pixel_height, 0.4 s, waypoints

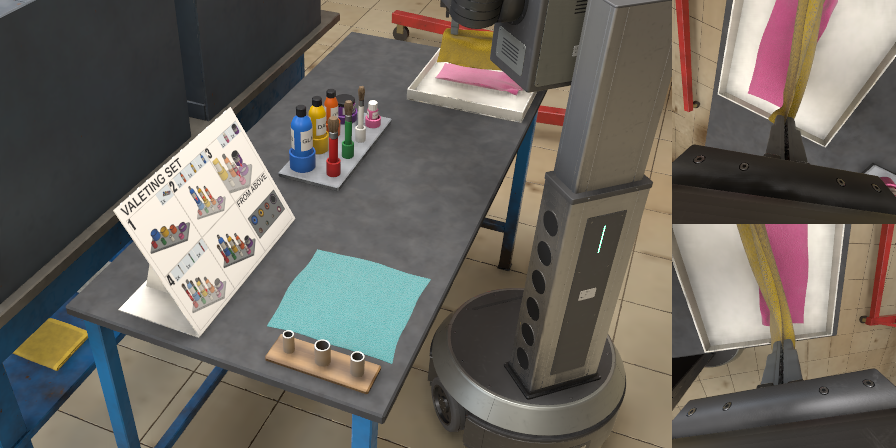R 533 927 2104, 5 98 21, 23 -22 95, 2. L 343 927 2152, 5 98 21, -23 21 -95, 2. Base. Camera 1110, 0 60 80, 100 0 0

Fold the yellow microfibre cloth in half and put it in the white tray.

R519032180506519498498 L452021180506518498498
